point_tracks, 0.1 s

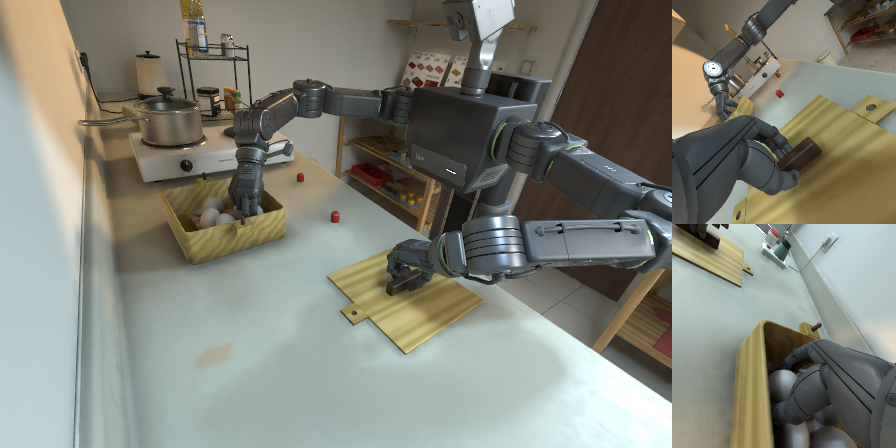R -183 -17 715, -8 85 52, -1 52 -85, 39, tips 13 11 105, 19 62 105, 6 63 106, -9 36 47, -18 35 43. L 126 101 580, -17 76 63, 57 60 -57, 21, tips 13 -23 104, 20 -56 105, 5 -57 105, -8 -34 56, -17 -33 50. Base. Camera 403, 7 -85 -52
0: (249.9, 164.9, 0.653)
1: (256.3, 209.2, 0.740)
2: (250.1, 222.5, 0.690)
3: (0.013, 0.011, 0.105)
4: (0.019, 0.062, 0.105)
5: (0.006, 0.063, 0.106)
6: (-0.009, 0.036, 0.047)
7: (-0.018, 0.035, 0.043)
10: (427.6, 229.1, 0.505)
11: (412.2, 286.6, 0.568)
12: (396.7, 271.0, 0.592)
13: (0.013, -0.023, 0.104)
14: (0.020, -0.056, 0.105)
15: (0.005, -0.057, 0.105)
16: (-0.008, -0.034, 0.056)
17: (-0.017, -0.033, 0.050)
base: (0.000, 0.000, 0.000)

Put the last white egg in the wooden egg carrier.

0: (249.5, 163.1, 0.651)
1: (256.0, 207.5, 0.739)
2: (249.6, 221.1, 0.687)
4: (0.019, 0.063, 0.105)
5: (0.005, 0.064, 0.105)
10: (427.5, 229.4, 0.505)
11: (410.9, 285.5, 0.571)
12: (397.8, 272.3, 0.590)
13: (0.013, -0.026, 0.104)
14: (0.020, -0.052, 0.105)
15: (0.005, -0.053, 0.105)
16: (-0.009, -0.033, 0.055)
17: (-0.018, -0.033, 0.049)
